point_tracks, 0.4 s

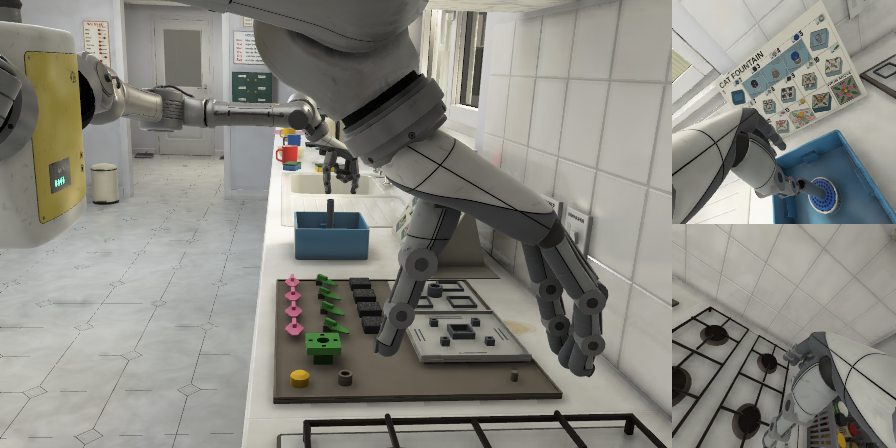R 96 78 411, -3 97 25, 100 4 -4, 104, tips 9 -10 133, 25 112 135, 6 113 135, -11 113 131. L 12 -95 1583, -4 97 25, -97 3 -26, 33, tips 13 -19 136, 16 -86 138, 6 -49 98, -11 -43 71. Base. Camera 479, 3 -97 -25
0: (491.9, 163.6, 0.380)
1: (385.1, 331.8, 0.413)
2: (565.9, 340.8, 0.408)
3: (0.009, -0.010, 0.133)
4: (0.025, 0.112, 0.135)
5: (0.006, 0.113, 0.135)
6: (-0.011, 0.113, 0.131)
10: (341.4, 141.9, 1.553)
11: (330.0, 187.3, 1.576)
12: (349.1, 186.9, 1.590)
13: (0.013, -0.019, 0.136)
14: (0.016, -0.086, 0.138)
15: (0.006, -0.049, 0.098)
16: (-0.011, -0.043, 0.071)
base: (0.000, 0.000, 0.000)

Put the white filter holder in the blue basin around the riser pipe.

0: (492.4, 164.0, 0.380)
1: (385.4, 332.2, 0.413)
2: (566.2, 341.2, 0.408)
5: (0.007, 0.113, 0.135)
10: (341.4, 141.9, 1.553)
11: (317.0, 187.5, 1.567)
12: (361.9, 186.8, 1.599)
13: (0.009, 0.011, 0.133)
14: (0.025, -0.113, 0.135)
15: (0.007, -0.110, 0.135)
